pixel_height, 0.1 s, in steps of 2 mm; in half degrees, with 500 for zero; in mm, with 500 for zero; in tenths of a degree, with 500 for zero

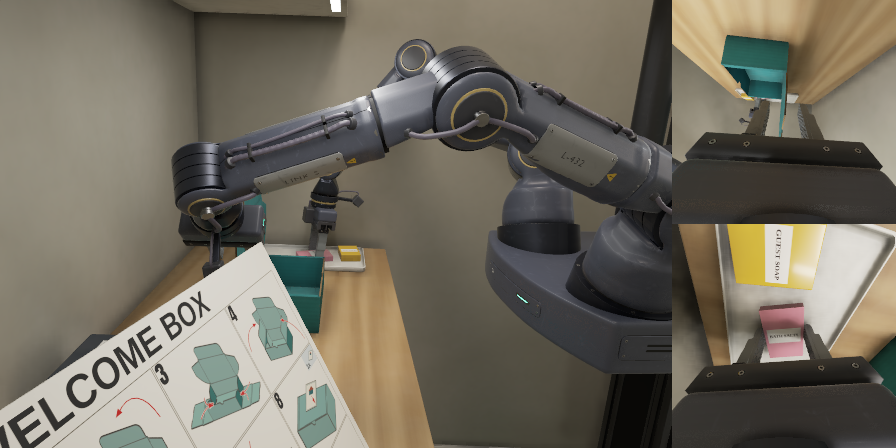R -37 400 1213, -12 99 -4, 28 0 -96, 54. L -149 250 748, 1 64 77, -100 1 1, 40. Base. Camera 1222, 1 26 97, 100 -4 0

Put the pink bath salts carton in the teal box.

R315243422500500500494 L234251486 B500500500
